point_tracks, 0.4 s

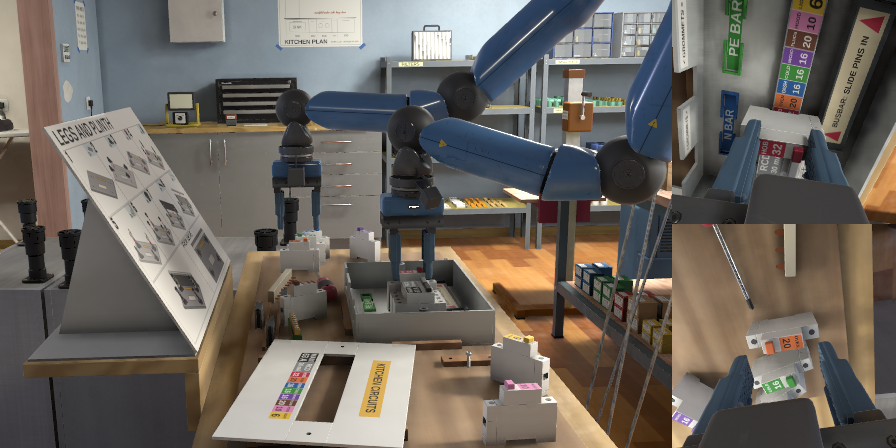R -74 -4 1506, 2 98 20, -100 2 0, 59. L 121 73 1213, 2 98 20, 100 -3 4, 41. Base. Camera 414, -1 -98 -20
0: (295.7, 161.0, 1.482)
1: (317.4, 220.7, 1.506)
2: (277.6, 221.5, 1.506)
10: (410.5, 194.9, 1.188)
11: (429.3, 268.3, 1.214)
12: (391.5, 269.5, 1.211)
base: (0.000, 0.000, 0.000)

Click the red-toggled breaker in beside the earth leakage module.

0: (295.9, 160.9, 1.482)
1: (317.5, 220.7, 1.506)
2: (277.7, 221.4, 1.506)
10: (412.9, 200.4, 1.189)
11: (428.0, 273.8, 1.215)
12: (396.3, 274.6, 1.213)
